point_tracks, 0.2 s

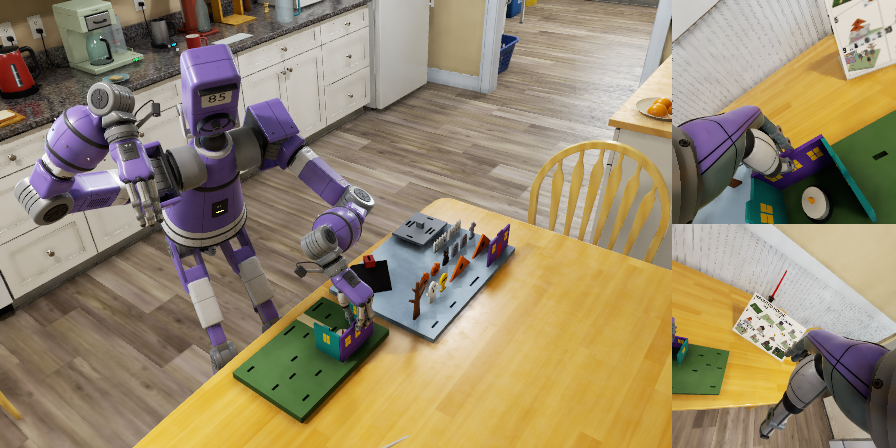R -383 -40 1205, 5 83 56, 43 48 -76, 96, tips 15 -12 123, 21 106 124, 4 106 125, -13 107 122. L 51 245 1446, 9 87 49, -79 -24 56, 5, tips 15 -36 125, 24 -56 126, 6 -57 125, -10 -43 56. Base. Camera 1111, -5 -83 -55
0: (135.8, 151.7, 1.139)
1: (144.8, 191.4, 1.250)
2: (155.3, 217.1, 1.161)
3: (0.015, -0.012, 0.123)
4: (0.021, 0.106, 0.124)
5: (0.004, 0.106, 0.125)
6: (-0.013, 0.107, 0.122)
10: (351.8, 282.5, 1.387)
11: (351.5, 320.3, 1.453)
12: (359.8, 323.7, 1.439)
13: (0.015, -0.036, 0.125)
14: (0.024, -0.056, 0.126)
15: (0.006, -0.057, 0.125)
16: (-0.010, -0.043, 0.056)
base: (0.000, 0.000, 0.000)

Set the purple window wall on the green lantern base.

0: (135.8, 151.6, 1.139)
1: (144.8, 191.3, 1.250)
2: (155.2, 217.1, 1.161)
10: (352.1, 275.5, 1.377)
11: (350.2, 313.3, 1.446)
12: (361.8, 317.9, 1.426)
13: (0.015, -0.030, 0.124)
14: (0.023, -0.064, 0.125)
15: (0.006, -0.063, 0.125)
16: (-0.010, -0.042, 0.058)
